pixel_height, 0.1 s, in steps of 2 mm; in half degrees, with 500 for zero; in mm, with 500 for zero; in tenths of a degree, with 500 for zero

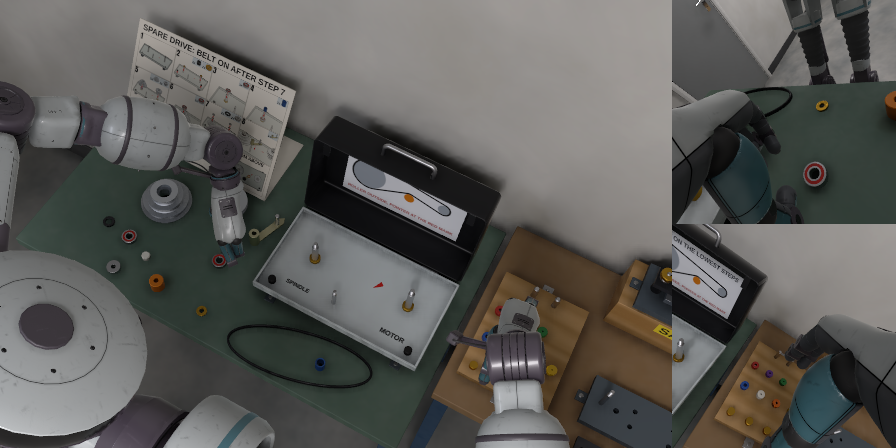R 372 1421 553, 0 100 0, 48 0 88, 119, tips 21 -14 152, 30 130 154, 6 130 155. L -165 1675 878, 0 100 0, -28 0 96, 27, tips 24 -25 133, 24 -92 135, 9 -54 93. Base. Camera 2537, 4 87 49, 100 -5 0

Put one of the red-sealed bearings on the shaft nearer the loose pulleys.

R500343558t500500500 L222254416500500500501t500500500i500500500m500500501 B500500500
